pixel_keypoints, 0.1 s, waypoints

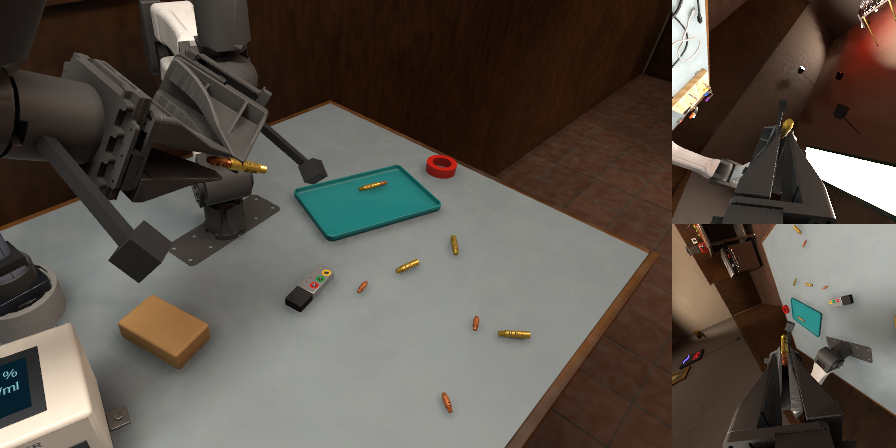R -102 -51 411, 54 -4 84, -45 83 33, 19. L -89 -58 444, -1 50 -86, 56 -71 -42, 9. Camera 527, 5 -78 -62

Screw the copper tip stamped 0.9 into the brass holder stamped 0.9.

R235372497380371511371433493 L422338500408387503396418498
